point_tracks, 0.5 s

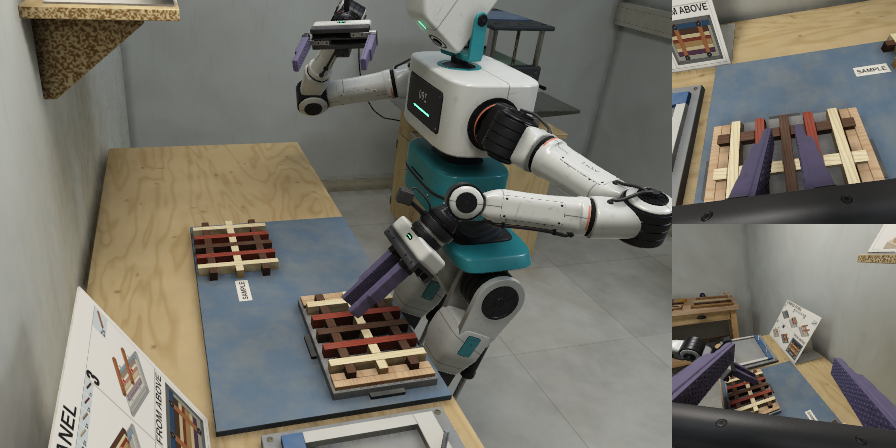R -12 -326 1219, -18 64 -75, -98 -3 20, 128. L 32 138 1056, -71 69 15, -27 -46 85, 28. Base. Camera 706, 6 -89 -46
0: (339.1, 37.7, 1.309)
1: (365.2, 61.1, 1.204)
2: (293.7, 62.8, 1.234)
10: (403.5, 255.6, 1.038)
11: (349.6, 294.4, 1.076)
12: (357.6, 310.1, 1.035)
base: (0.000, 0.000, 0.000)

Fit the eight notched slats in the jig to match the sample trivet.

0: (339.2, 37.8, 1.309)
1: (365.3, 61.2, 1.204)
2: (293.8, 62.8, 1.234)
10: (420.5, 224.3, 1.017)
11: (361.0, 258.2, 1.076)
12: (378.3, 287.5, 0.995)
